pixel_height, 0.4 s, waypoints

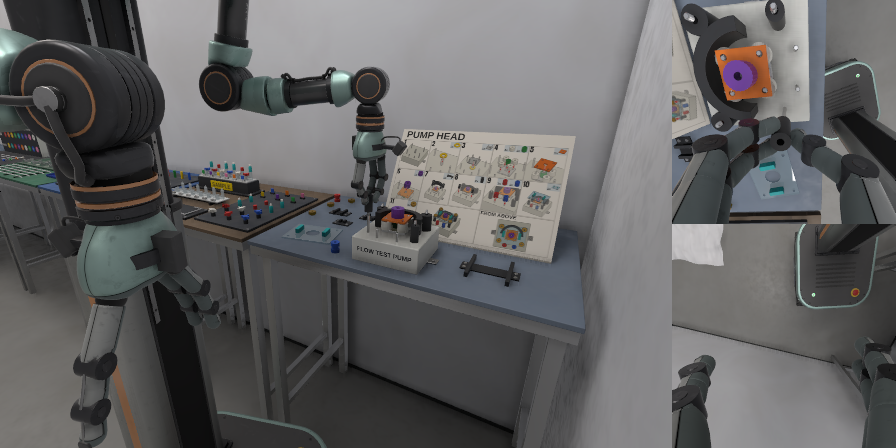R -172 237 270, 0 100 0, 23 0 97, 126, tips 0 -75 146, 12 74 147, -12 74 147. L 69 226 772, 0 100 4, -62 3 -78, 8, tips 0 13 145, 12 -12 146, -12 -12 147. Base. Camera 374, -1 35 94, 100 2 0

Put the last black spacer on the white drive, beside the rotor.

R158358138 L367198142500500500492t500491496i500507497m500508497 B500500500
